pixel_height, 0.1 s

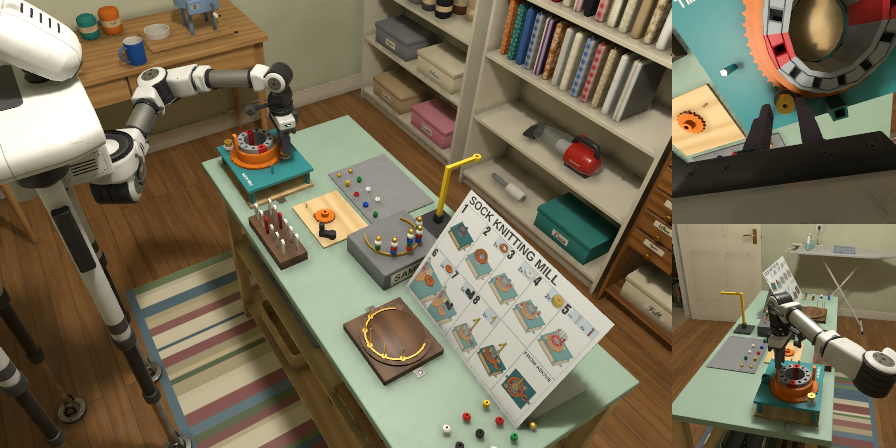R -157 966 1339, 0 100 0, -38 0 93, 30. Base. Camera 1083, 0 69 72, 100 0 0

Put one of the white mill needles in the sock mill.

R281142140500490500500
